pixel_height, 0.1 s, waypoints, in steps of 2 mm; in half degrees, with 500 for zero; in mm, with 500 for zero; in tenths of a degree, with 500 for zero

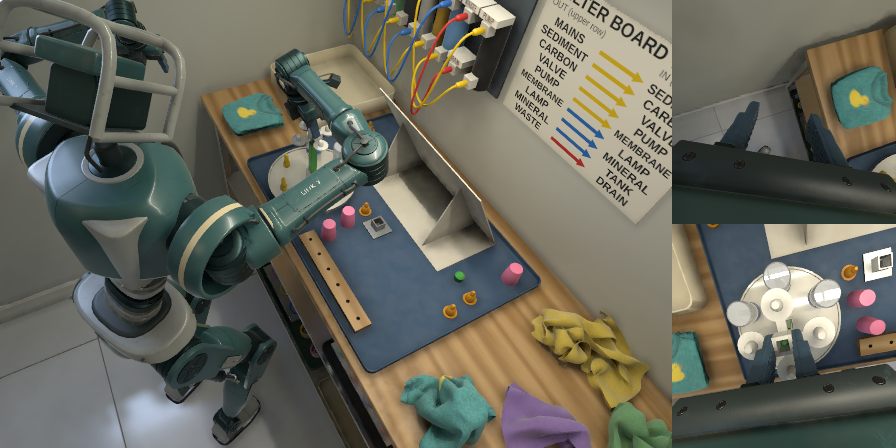R -10 823 916, 23 96 12, 48 -1 -88, 20. L -449 786 1095, 1 91 42, 100 0 -2, 59. Base. Camera 1877, 5 80 60, 100 -6 0

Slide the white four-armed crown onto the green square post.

R312135517500501500490 L152066545500500500501 B500500500
